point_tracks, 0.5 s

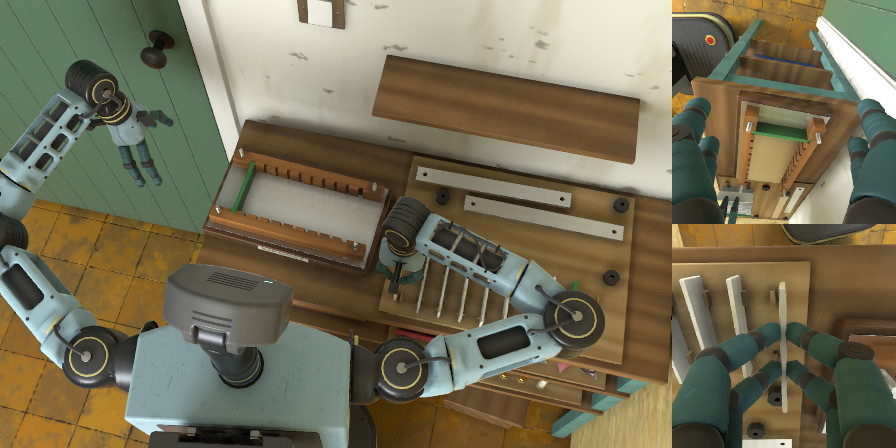R 126 90 1426, 3 42 91, -97 -20 13, 0, tips 19 -9 130, 19 8 131, -19 8 131, -19 -8 131. L -356 -143 1433, 27 43 86, 7 -90 43, 112, tips 19 66 131, 19 -66 131, -19 -66 131, -19 66 131. Base. Camera 1409, -3 -43 -90
0: (402.6, 245.1, 1.317)
1: (404.5, 270.3, 1.424)
2: (394.4, 268.1, 1.427)
3: (0.019, -0.009, 0.130)
4: (0.019, 0.008, 0.131)
5: (-0.019, 0.008, 0.131)
6: (-0.019, -0.008, 0.131)
10: (121.5, 115.9, 1.329)
11: (159.0, 121.6, 1.461)
12: (147.4, 179.3, 1.404)
13: (0.019, 0.066, 0.131)
14: (0.019, -0.066, 0.131)
15: (-0.019, -0.066, 0.131)
16: (-0.019, 0.066, 0.131)
base: (0.000, 0.000, 0.000)

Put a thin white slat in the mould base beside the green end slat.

0: (347.4, 202.5, 1.294)
1: (354.1, 230.8, 1.402)
2: (344.0, 228.5, 1.405)
3: (0.019, -0.002, 0.128)
4: (0.019, -0.004, 0.125)
5: (-0.019, -0.003, 0.125)
6: (-0.019, 0.004, 0.125)
10: (121.4, 115.7, 1.330)
11: (158.8, 121.4, 1.461)
12: (147.2, 179.2, 1.405)
